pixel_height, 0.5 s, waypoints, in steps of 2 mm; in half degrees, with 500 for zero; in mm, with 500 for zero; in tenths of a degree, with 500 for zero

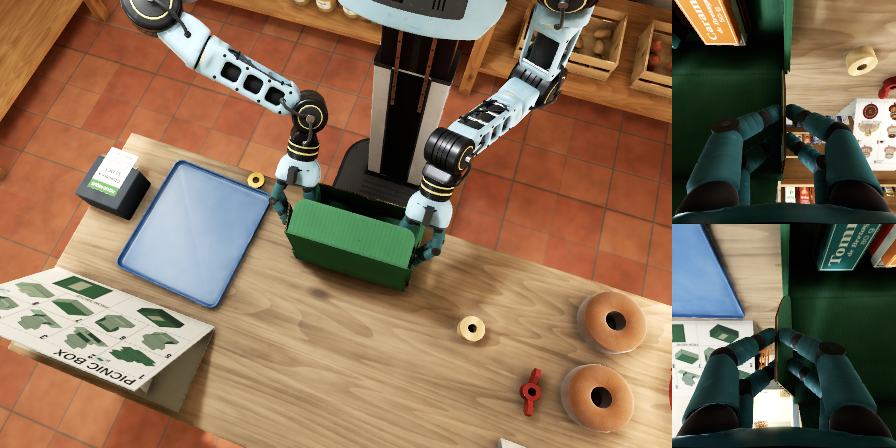R -122 913 355, -21 74 -64, 95 -1 -33, 0, tips 18 -13 130, 19 2 130, -19 11 128, -19 -5 129. L 124 913 271, -22 75 -63, 94 0 -33, 0, tips 19 7 129, 19 -7 128, -19 -9 129, -19 6 130. Base. Camera 1960, -3 94 35, 100 3 0

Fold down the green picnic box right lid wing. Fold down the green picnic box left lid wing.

R305203510455516513500t500507497i500487492m500498500r500512494 L412237510455483518500t500495498i500508496m500508496r500484492 B500500500
